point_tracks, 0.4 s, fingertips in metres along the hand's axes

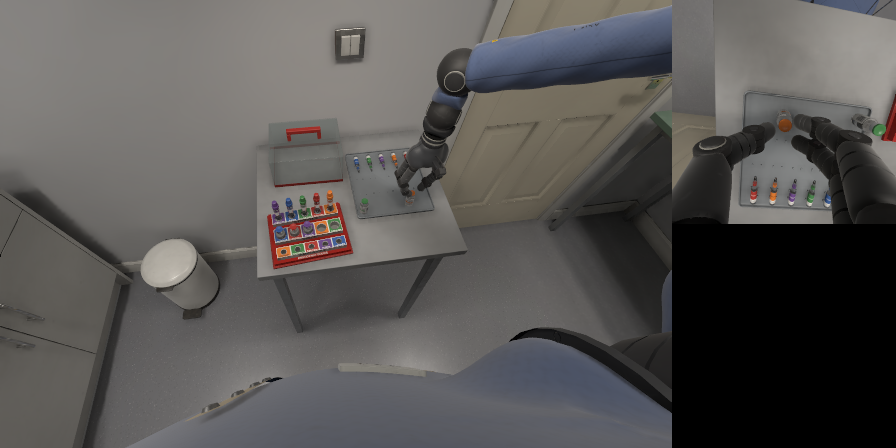R 237 -113 942, -4 55 83, -98 15 -15, 22, tips 0 -23 177, 15 21 179, -15 21 178. Base. Head -8 57. Camera 1673, 0 -54 -84
0: (425.1, 156.7, 0.842)
1: (420.3, 184.7, 0.945)
2: (407.3, 186.6, 0.939)
3 thumb: (0.000, -0.023, 0.177)
4 index: (0.015, 0.021, 0.179)
5 middle: (-0.015, 0.021, 0.178)
base: (0.000, 0.000, 0.000)
head: (-0.142, 1.000)

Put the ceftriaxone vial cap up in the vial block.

0: (423.5, 161.4, 0.858)
1: (418.9, 188.4, 0.961)
2: (406.1, 190.3, 0.955)
3 thumb: (0.000, -0.024, 0.177)
4 index: (0.015, 0.022, 0.179)
5 middle: (-0.015, 0.022, 0.178)
head: (-0.142, 0.997)
